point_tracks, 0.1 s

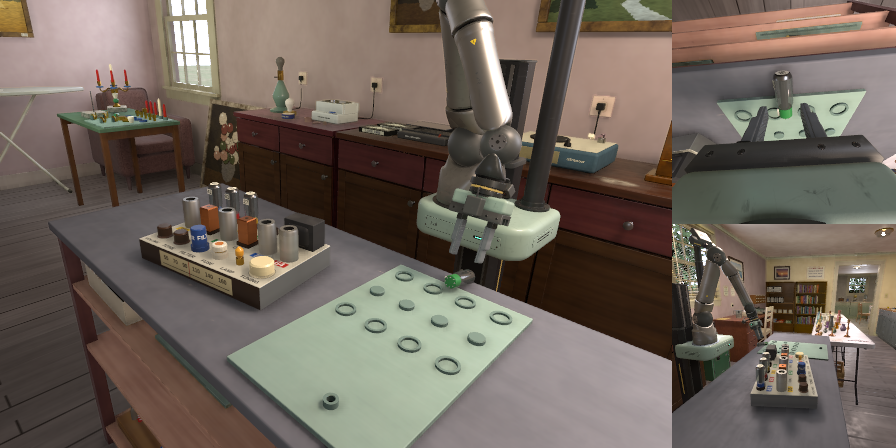R 267 58 891, -26 96 13, 72 28 -64, 46. Base. Camera 460, 2 -93 -37
0: (483.7, 194.6, 0.876)
1: (451.5, 246.5, 0.912)
2: (481.2, 256.9, 0.870)
base: (0.000, 0.000, 0.000)

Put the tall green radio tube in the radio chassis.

0: (481.5, 194.9, 0.869)
1: (451.7, 247.1, 0.914)
2: (481.3, 257.6, 0.872)
